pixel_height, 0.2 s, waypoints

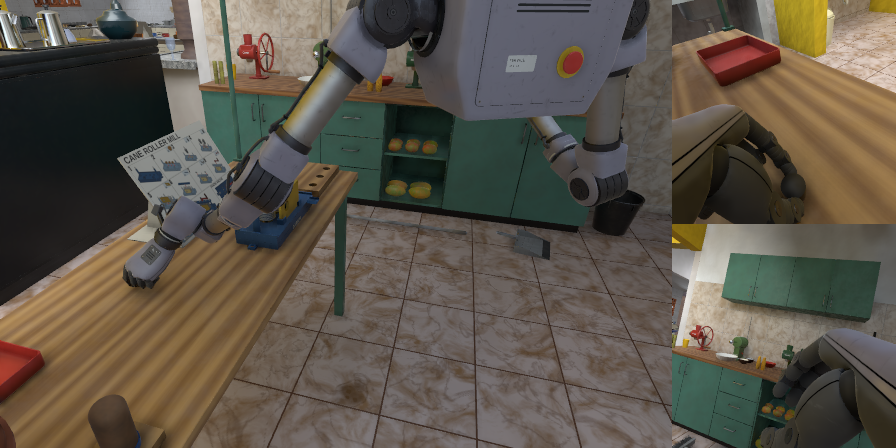R 467 249 1317, -41 67 62, 18 -61 78, 29, tips 15 24 125, 22 69 125, 5 69 125, -13 69 121, -33 70 110. L -486 624 835, -33 90 29, 54 -7 84, 9, tips 15 -30 124, 22 -63 126, 5 -45 63, -12 -42 57, -28 -39 52. Base. Camera 645, 0 48 88, 100 -1 0

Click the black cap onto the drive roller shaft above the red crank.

R483092396500500500499t500500500i500500500m500500500r500499500l500500500 L144264055500508500491t502493499i499508498m500500500r500499499l500499499 B500500500
